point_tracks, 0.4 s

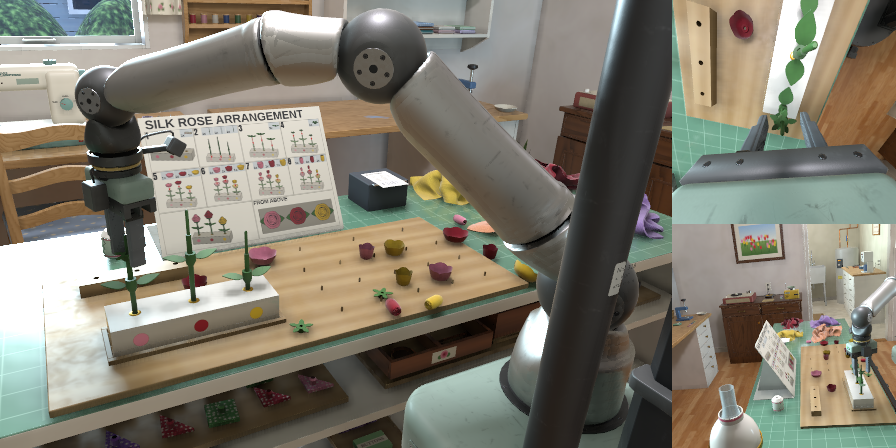R -302 40 806, -3 92 39, 72 29 -63, 46. Camera 526, 3 -92 -39
0: (116.6, 171.5, 0.759)
1: (116.2, 243.4, 0.827)
2: (138.1, 258.0, 0.785)

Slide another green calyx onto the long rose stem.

0: (114.5, 155.9, 0.750)
1: (114.2, 229.8, 0.818)
2: (136.5, 243.8, 0.777)
